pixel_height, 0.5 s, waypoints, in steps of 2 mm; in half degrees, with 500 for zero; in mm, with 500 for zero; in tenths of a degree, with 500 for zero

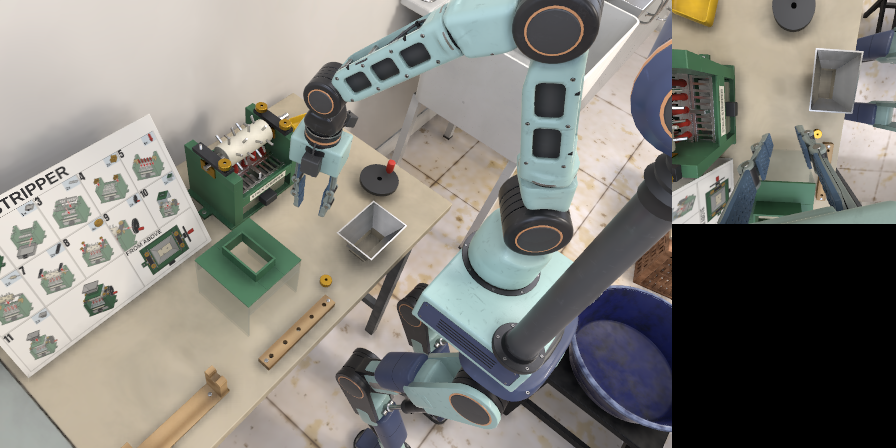R 62 831 674, -1 100 0, 93 1 -37, 41. Base. Camera 1749, 11 80 60, 99 -13 0

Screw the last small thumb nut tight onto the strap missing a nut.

R329261422500448499500 B500500500
